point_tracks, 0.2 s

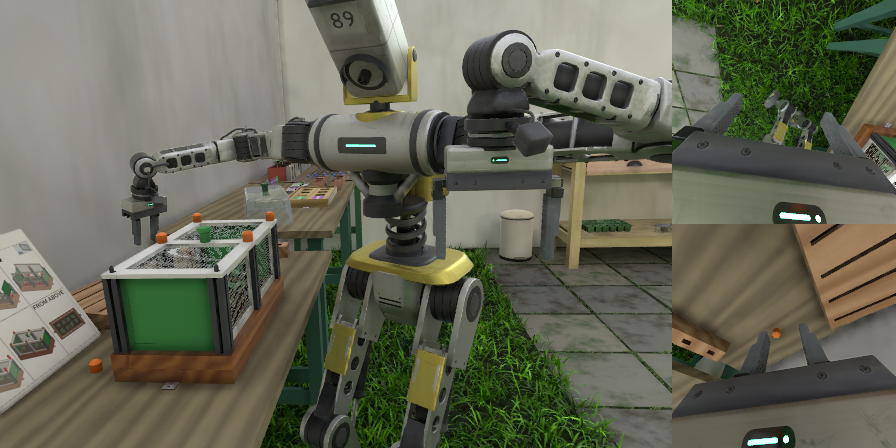R -532 40 1309, -11 93 34, -54 23 -81, 42. L 187 28 555, 5 97 23, -99 1 16, 110. Base. Camera 457, -5 -97 -23
0: (143.7, 196.4, 1.268)
1: (154.3, 234.5, 1.334)
2: (135.2, 240.2, 1.284)
10: (495.2, 144.9, 0.527)
11: (436.1, 247.0, 0.566)
12: (550.0, 246.8, 0.545)
base: (0.000, 0.000, 0.000)

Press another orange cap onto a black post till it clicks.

0: (141.7, 204.2, 1.310)
1: (151.8, 240.6, 1.377)
2: (132.8, 246.1, 1.327)
10: (495.0, 144.5, 0.527)
11: (435.9, 246.7, 0.566)
12: (549.8, 246.5, 0.545)
